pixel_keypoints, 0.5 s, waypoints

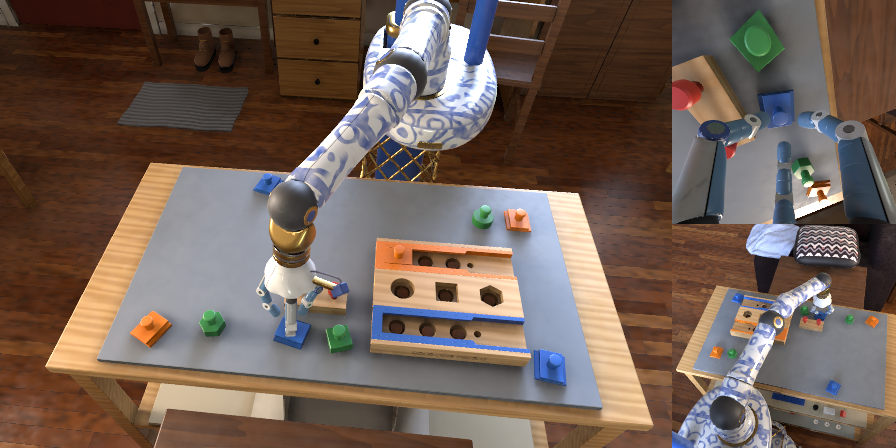R -84 165 871, -8 77 64, -81 33 -49, 38, tips 0 -27 146, 23 13 146, -23 14 146. Base. Camera 843, 1 -65 -76

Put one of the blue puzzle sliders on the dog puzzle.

R457580526467638521443656526t500505500i496498500m504497500
